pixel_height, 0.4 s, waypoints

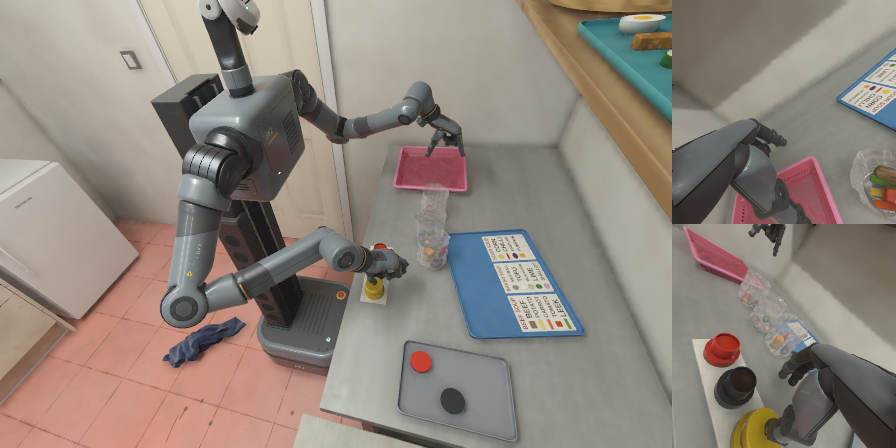R 53 715 518, 11 99 3, 93 -11 34, 57, tips 16 10 123, 27 83 125, 6 83 125, -13 40 67. L 309 591 925, 1 100 0, -100 1 8, 69, tips 17 13 122, 29 -101 125, 6 -44 75, -13 -40 66. Base. Camera 780, -9 69 72, 99 13 0

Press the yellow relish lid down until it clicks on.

R386274076501500500498t503502501i500502500m500502500r500500500 L446151188500500500501t500500500i500496499m500500500r500500500 B500500500
